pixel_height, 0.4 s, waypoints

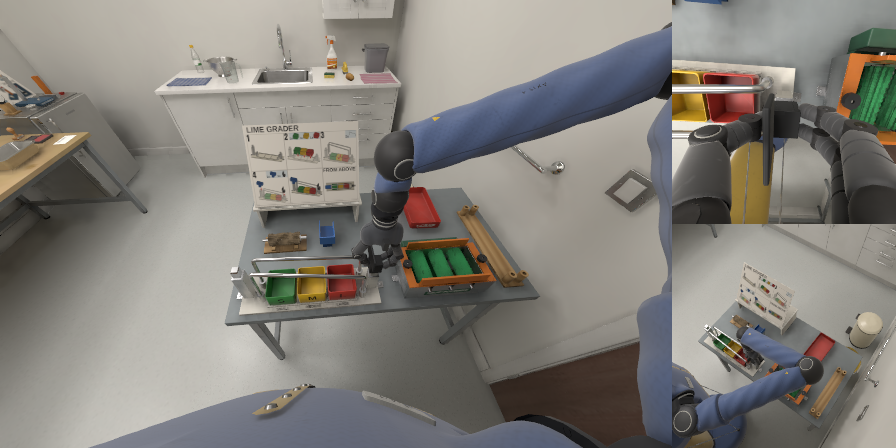R 119 582 377, 1 100 2, 100 -1 9, 32, tips 0 -27 176, 15 27 177, -15 27 178. Base. Head 6 48. Camera 743, 0 74 67, 100 0 0

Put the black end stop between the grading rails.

R375261152500500500485t500519493i500486495m500485496 B500500500 E500500
